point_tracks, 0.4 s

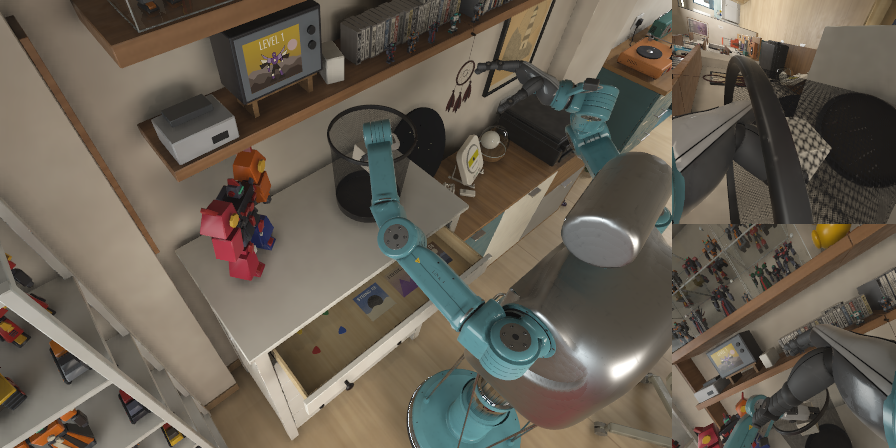R 348 -304 937, -96 29 1, -26 -89 37, 96, tips 15 -12 123, 21 106 124, 4 106 125. L 115 -206 1260, -41 22 89, -80 38 -46, 68, tips 16 -6 124, 21 -89 125, 4 -88 125. Camera 2181, -1 -61 -79
0: (543.4, 70.5, 0.935)
1: (501.9, 106.8, 0.915)
2: (481.1, 66.6, 0.959)
3: (0.015, -0.012, 0.123)
4: (0.021, 0.106, 0.124)
5: (0.004, 0.106, 0.125)
10: (394.7, 138.2, 1.153)
11: (362.0, 158.5, 1.240)
12: (384.3, 149.6, 1.280)
13: (0.016, -0.006, 0.124)
14: (0.021, -0.089, 0.125)
15: (0.004, -0.088, 0.125)

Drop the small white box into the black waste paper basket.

0: (543.4, 70.5, 0.935)
1: (501.9, 106.8, 0.915)
2: (481.1, 66.6, 0.958)
10: (394.7, 123.5, 1.094)
11: (360.1, 147.2, 1.184)
12: (389.2, 133.2, 1.225)
13: (0.016, 0.006, 0.124)
14: (0.021, -0.101, 0.125)
15: (0.004, -0.100, 0.125)
